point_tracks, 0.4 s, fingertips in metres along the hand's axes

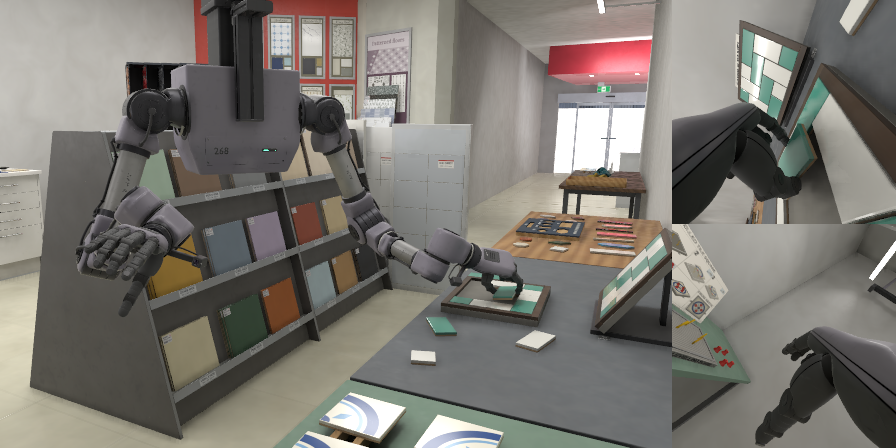R -314 98 803, -23 73 -64, 25 -59 -77, 96, tips 15 -12 123, 26 105 124, 5 106 125, -16 106 122, -40 102 103. L 441 167 1409, 41 64 65, -90 19 39, 29, tips 14 -14 124, 23 -72 126, 5 -44 63, -12 -42 56, -28 -40 51. Base. Camera 467, 1 -98 -18
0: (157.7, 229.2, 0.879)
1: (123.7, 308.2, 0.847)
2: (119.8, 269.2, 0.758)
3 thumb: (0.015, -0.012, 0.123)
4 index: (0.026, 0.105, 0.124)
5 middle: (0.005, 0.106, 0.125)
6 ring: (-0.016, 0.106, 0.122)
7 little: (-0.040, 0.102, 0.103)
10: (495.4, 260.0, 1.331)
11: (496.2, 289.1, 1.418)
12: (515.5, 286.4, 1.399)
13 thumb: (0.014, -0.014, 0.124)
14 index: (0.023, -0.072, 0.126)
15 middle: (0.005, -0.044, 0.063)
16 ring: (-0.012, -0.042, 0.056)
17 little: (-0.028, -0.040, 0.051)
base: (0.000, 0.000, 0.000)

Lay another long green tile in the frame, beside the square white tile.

10: (495.4, 263.8, 1.332)
11: (499.2, 292.3, 1.416)
12: (512.5, 290.5, 1.403)
13 thumb: (0.015, -0.027, 0.123)
14 index: (0.022, -0.060, 0.123)
17 little: (-0.027, -0.040, 0.051)
